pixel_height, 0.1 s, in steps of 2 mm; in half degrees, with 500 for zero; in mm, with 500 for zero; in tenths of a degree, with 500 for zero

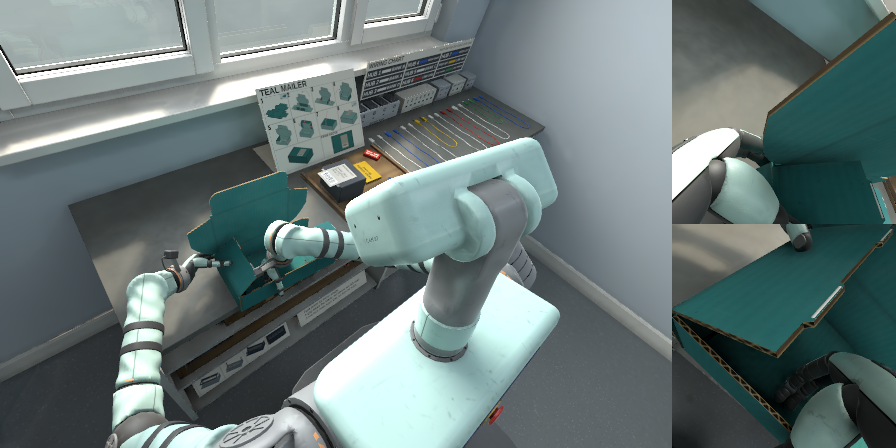R -54 793 453, 23 89 -39, -53 45 72, 47, tips 12 5 104, 17 63 105, 4 65 104. L -189 744 498, 91 15 38, 40 -54 -74, 76, tips 15 5 105, 18 -83 105, 4 -83 105. Base. Camera 1537, 11 75 66, 99 -14 0

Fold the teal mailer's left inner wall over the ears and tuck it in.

R274286370500500499519t500496500i501515500m500514502 L224257395499500501496t498497500i499502500m500503500 B500500500
